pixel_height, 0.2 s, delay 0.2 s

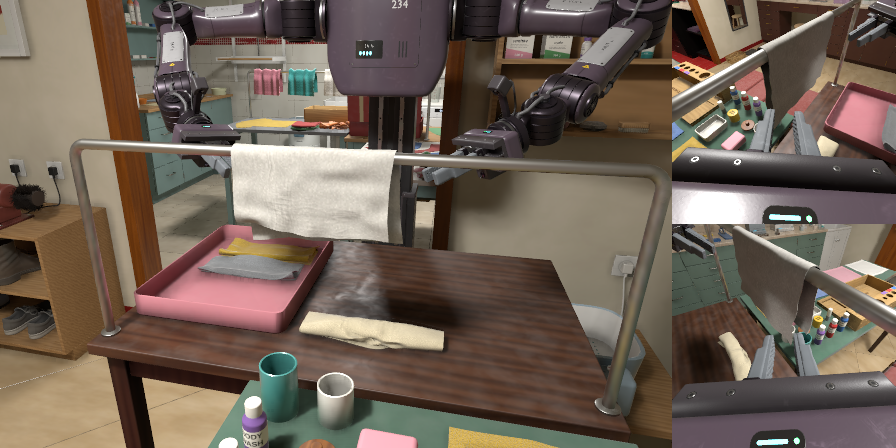R -179 188 773, 61 38 -69, -71 -11 -69, 22. L 155 178 693, -88 35 -33, -31 11 94, 22. Base. Camera 510, 0 35 94, 100 0 0

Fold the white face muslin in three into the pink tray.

R229183297497503481500 L438189309505497518500 B500500500
